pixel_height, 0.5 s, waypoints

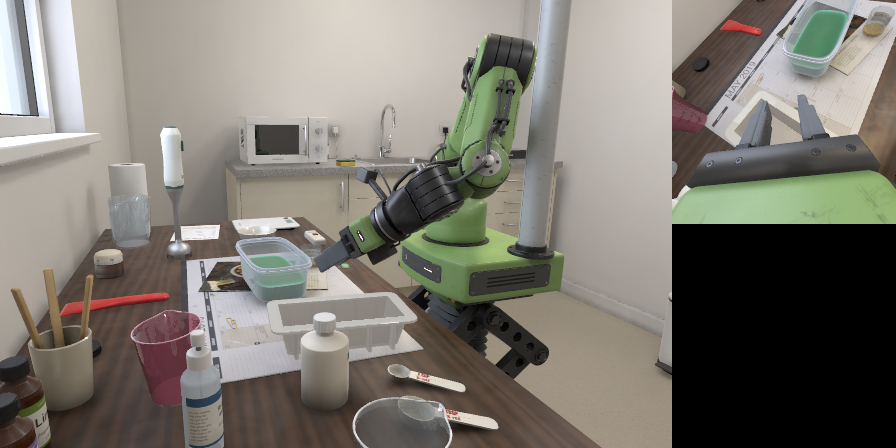R -6 227 744, -67 58 46, 57 1 82, 38. Camera 367, 0 22 98, 100 -1 0

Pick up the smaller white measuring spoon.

R395301112502476503500
